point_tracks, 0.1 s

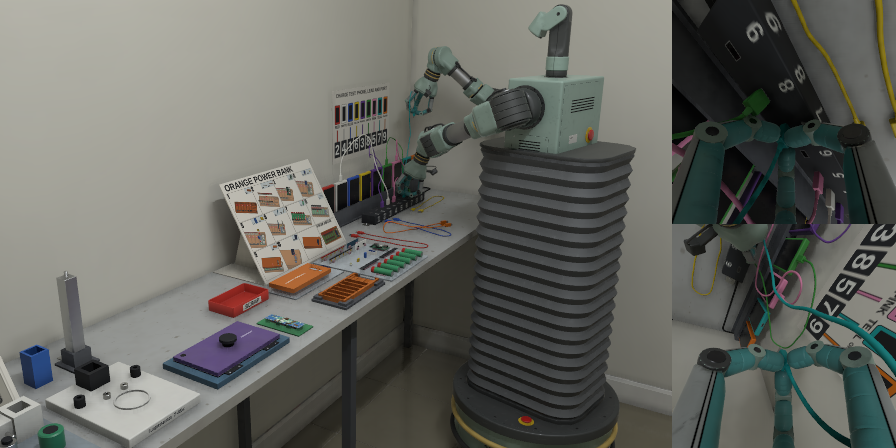R 307 -436 2568, -36 81 47, -77 -54 34, 7, tips 0 -9 132, 12 6 132, -11 6 133. L 267 -116 2555, -35 81 46, 77 53 -36, 9, tips 0 10 132, 13 -5 134, -13 -5 134. Base. Camera 679, 0 -96 -29
0: (426.2, 84.6, 2.512)
1: (415.9, 113.9, 2.563)
2: (410.4, 110.5, 2.572)
3: (0.000, -0.009, 0.132)
4: (0.012, 0.006, 0.132)
5: (-0.011, 0.006, 0.133)
10: (415.8, 167.1, 2.500)
11: (406.2, 195.2, 2.550)
12: (400.2, 191.3, 2.560)
13: (0.000, 0.010, 0.132)
14: (0.013, -0.005, 0.134)
15: (-0.013, -0.005, 0.134)
base: (0.000, 0.000, 0.000)

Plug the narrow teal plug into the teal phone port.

0: (426.3, 84.6, 2.511)
1: (415.9, 113.8, 2.563)
2: (410.6, 110.6, 2.572)
3: (0.000, 0.006, 0.119)
4: (-0.011, -0.007, 0.111)
5: (0.012, -0.007, 0.110)
10: (416.1, 166.9, 2.499)
11: (407.5, 195.7, 2.547)
12: (399.5, 190.5, 2.561)
13: (0.000, 0.019, 0.133)
14: (0.015, -0.009, 0.133)
15: (-0.015, -0.010, 0.133)
